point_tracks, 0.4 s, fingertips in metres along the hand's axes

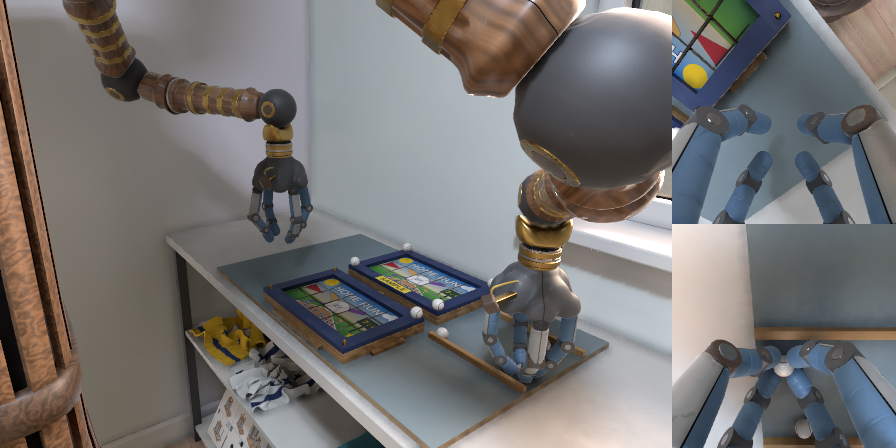R 304 230 781, 0 95 31, 17 -30 94, 16, tips 0 -18 178, 17 0 178, 0 18 178, -18 -1 178. L -126 19 1123, 0 95 31, -82 18 -55, 44, tips 0 32 179, 32 0 179, 0 -32 179, -31 0 178. Base. Camera 488, 0 -95 -31
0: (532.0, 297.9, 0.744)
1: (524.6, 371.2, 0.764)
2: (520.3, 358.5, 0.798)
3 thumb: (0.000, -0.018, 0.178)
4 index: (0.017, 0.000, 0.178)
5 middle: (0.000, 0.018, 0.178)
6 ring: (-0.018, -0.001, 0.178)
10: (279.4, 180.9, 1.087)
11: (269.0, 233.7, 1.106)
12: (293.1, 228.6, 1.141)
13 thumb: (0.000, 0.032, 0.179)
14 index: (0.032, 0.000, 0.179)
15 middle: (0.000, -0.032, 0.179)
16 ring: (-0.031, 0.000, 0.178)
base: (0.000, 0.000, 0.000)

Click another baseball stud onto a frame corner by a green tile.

0: (532.8, 294.6, 0.742)
1: (524.5, 365.5, 0.769)
2: (521.9, 358.1, 0.788)
3 thumb: (0.000, -0.004, 0.169)
4 index: (-0.002, 0.000, 0.166)
5 middle: (0.000, -0.002, 0.166)
6 ring: (0.003, 0.000, 0.166)
10: (279.3, 180.8, 1.087)
11: (268.8, 233.7, 1.106)
12: (293.2, 228.5, 1.141)
16 ring: (-0.032, 0.000, 0.178)
